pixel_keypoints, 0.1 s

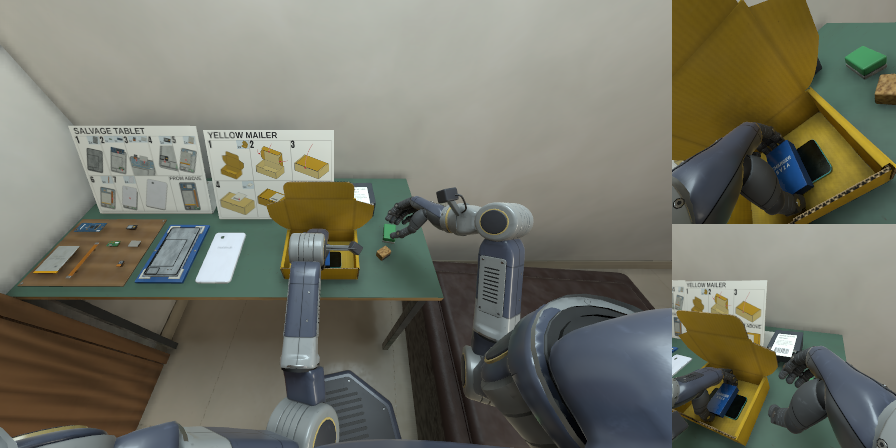R 147 5 576, -64 49 59, 0 -76 65, 40, tips 15 20 124, 21 74 125, 4 75 125, -13 75 121, -28 77 109. L -41 96 687, 0 64 77, 0 77 -64, 75, tips 16 -2 124, 21 -93 126, 4 -92 125, -13 -91 122, -28 -89 109. Base. Camera 617, 0 -65 -76

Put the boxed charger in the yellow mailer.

R597463500557517495554487504t500500500i500499500m500500500r500500500l500500500 L483510500485568496486524504t500505500i500497500m500495500r500494500l500492497 B500500500
